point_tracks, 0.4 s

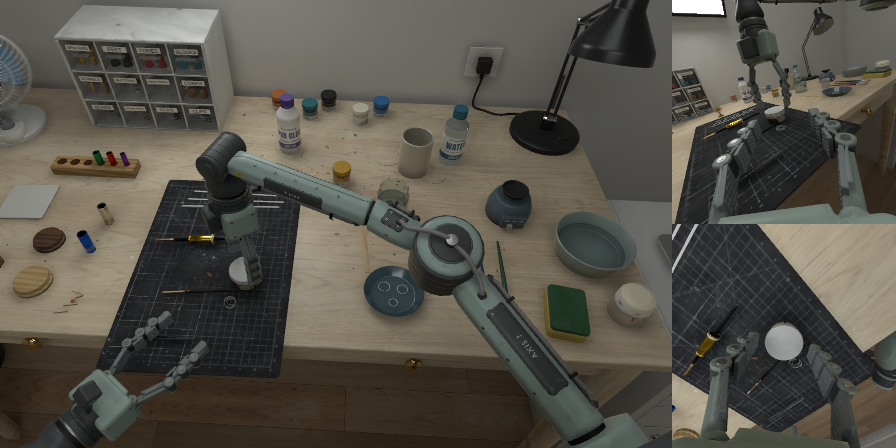R -167 67 869, -1 66 75, 52 64 -56, 74. L -246 179 756, 61 -59 53, 79 47 -40, 73. Camera 755, 1 -66 -75
0: (233.4, 214.9, 0.779)
1: (232.8, 242.4, 0.895)
2: (253.9, 278.0, 0.842)
10: (114.0, 394.8, 0.692)
11: (199.0, 352.8, 0.737)
12: (160.5, 320.0, 0.774)

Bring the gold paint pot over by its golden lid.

0: (261.3, 183.2, 0.784)
1: (249.7, 212.2, 0.897)
2: (282.7, 239.3, 0.865)
10: (114.0, 395.0, 0.692)
11: (199.0, 352.9, 0.737)
12: (160.5, 320.1, 0.774)
